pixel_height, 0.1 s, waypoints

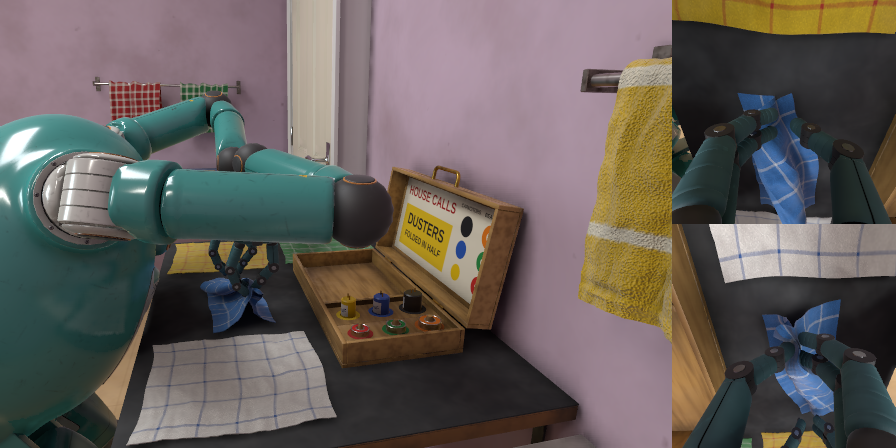R -145 343 832, 0 100 0, -97 0 -26, 0, tips 0 4 144, 12 23 146, -12 19 145. L -229 366 997, -5 100 -2, 97 5 24, 13, tips 0 15 146, 12 -14 146, -12 -14 147. Base. Camera 413, 0 25 97, 100 -2 0

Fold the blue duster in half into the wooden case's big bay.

R256285070500502500499t500501500i500500500m500499500 L230264051501500499501t500500500i500500500m500500500 B500500500
